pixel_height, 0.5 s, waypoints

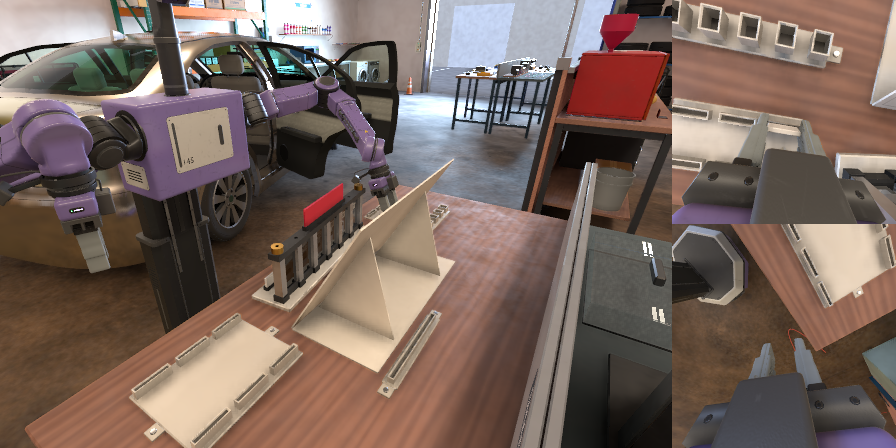R -402 326 523, 0 100 0, 53 0 -85, 29. L 180 502 1086, 32 93 -21, -56 0 -83, 41. Base. Camera 537, 0 45 89, 100 1 0

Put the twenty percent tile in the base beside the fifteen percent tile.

R097257211 L391200072500500500490 B500500500
